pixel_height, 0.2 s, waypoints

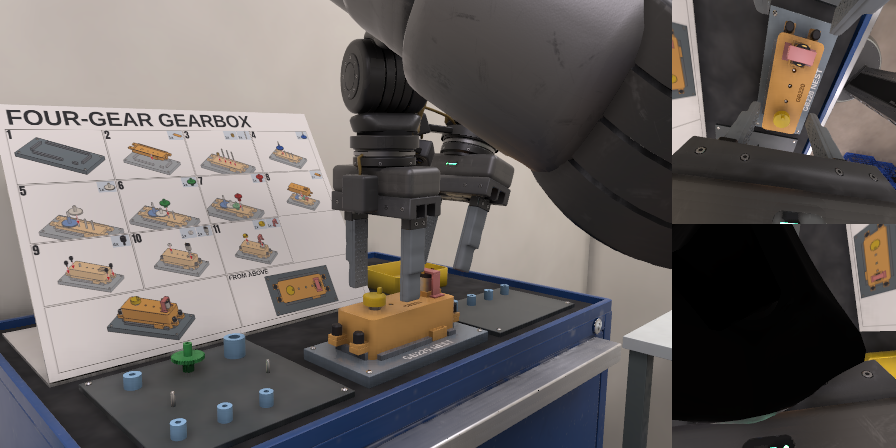R 124 138 667, -26 94 -23, -66 0 75, 52. L 49 149 588, 0 100 0, 67 0 -75, 64. Camera 229, 0 15 99, 100 0 0

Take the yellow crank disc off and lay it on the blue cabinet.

R432248103492500508517 L374288075500500500472
